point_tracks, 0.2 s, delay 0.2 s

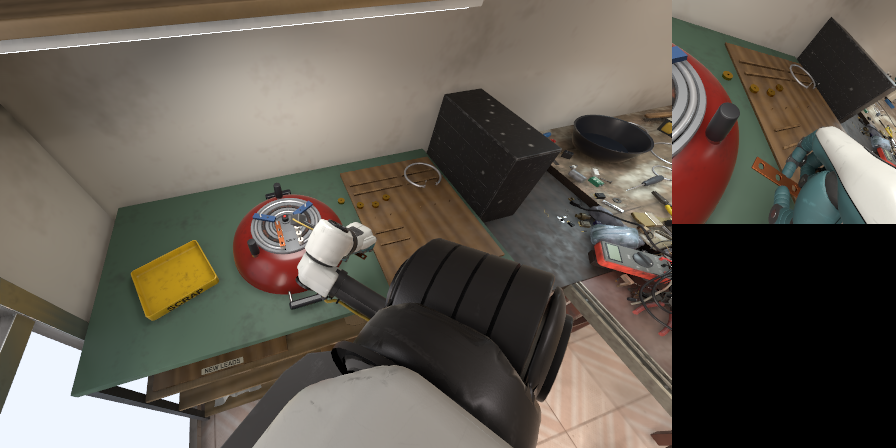R 43 75 742, 3 60 80, 58 -66 48, 3, tips 18 34 106, 18 58 108, 6 45 64, -10 42 58, -22 41 52. Base. Head -51 51. Camera 732, 0 -63 -78
0: (351.8, 224.0, 0.646)
1: (348.7, 254.2, 0.736)
2: (353.5, 248.2, 0.747)
3: (0.018, 0.034, 0.106)
4: (0.018, 0.058, 0.108)
5: (0.006, 0.045, 0.064)
6: (-0.010, 0.042, 0.058)
7: (-0.022, 0.041, 0.052)
base: (0.000, 0.000, 0.000)
head: (-0.890, 0.888)

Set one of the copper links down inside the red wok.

0: (361.2, 249.9, 0.705)
1: (357.5, 273.8, 0.798)
2: (362.6, 269.6, 0.805)
3: (0.018, 0.037, 0.105)
4: (0.019, 0.054, 0.106)
6: (-0.010, 0.041, 0.058)
